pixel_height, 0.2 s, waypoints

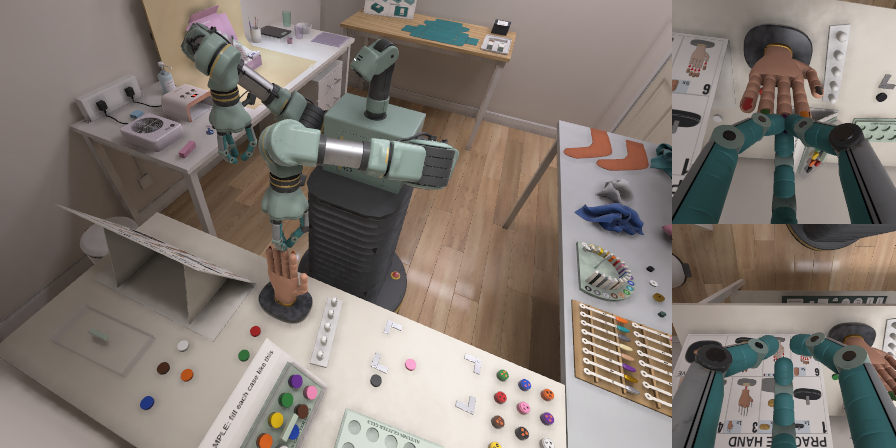R -225 522 711, 0 100 0, 58 0 -81, 13, tips 0 -14 147, 13 7 147, -13 7 147. L -82 582 478, -4 99 -16, 98 7 21, 1, tips 0 9 146, 7 -3 147, -8 -4 147. Base. Camera 844, 4 73 68, 100 -6 0

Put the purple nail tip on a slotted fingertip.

R236155322500500500501t500500500i500499500m500500500 L284242260500500500499t500500499i499501500m501500500 B500500500
